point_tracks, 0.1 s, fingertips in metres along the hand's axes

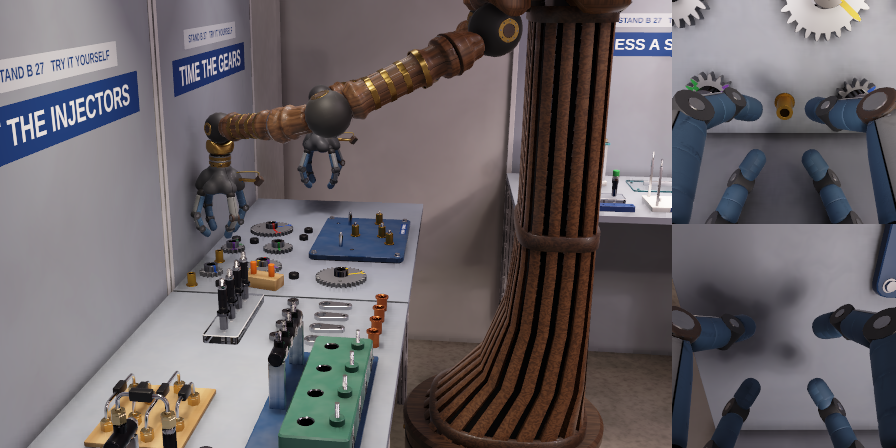R -49 -146 2688, 0 96 29, -80 17 -57, 79, tips 0 -49 179, 50 0 179, 0 50 179, -50 0 179. L -320 12 2205, -3 95 30, 60 26 -76, 62, tips 0 41 179, 41 0 179, 0 -41 179, -41 0 179. Base. Camera 742, 0 -96 -29
0: (320.3, 145.0, 2.654)
1: (332.4, 177.9, 2.716)
2: (308.5, 182.0, 2.659)
3 thumb: (0.000, -0.049, 0.179)
4 index: (0.050, 0.000, 0.179)
5 middle: (0.000, 0.050, 0.179)
6 ring: (-0.050, 0.000, 0.179)
10: (219.3, 185.4, 2.170)
11: (226.9, 231.1, 2.174)
12: (212.5, 223.4, 2.236)
13 thumb: (0.000, 0.041, 0.179)
14 index: (0.041, 0.000, 0.179)
15 middle: (0.000, -0.041, 0.179)
16 ring: (-0.041, 0.000, 0.179)
base: (0.000, 0.000, 0.000)

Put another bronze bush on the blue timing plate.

0: (320.4, 145.0, 2.653)
1: (332.4, 177.9, 2.716)
2: (308.5, 182.0, 2.659)
3 thumb: (0.000, -0.049, 0.178)
6 ring: (-0.049, 0.000, 0.179)
10: (220.0, 185.4, 2.170)
11: (227.1, 231.3, 2.175)
12: (212.7, 223.3, 2.237)
13 thumb: (0.000, 0.040, 0.179)
16 ring: (-0.042, 0.000, 0.179)
